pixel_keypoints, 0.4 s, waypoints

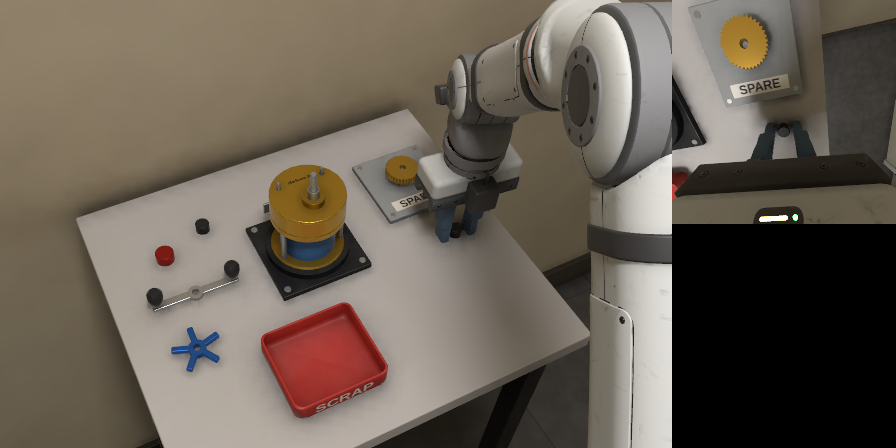R 149 4 978, -3 64 77, 93 -26 25, 26. Camera 763, 3 -64 -77

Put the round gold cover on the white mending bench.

R635389488603499489637485489
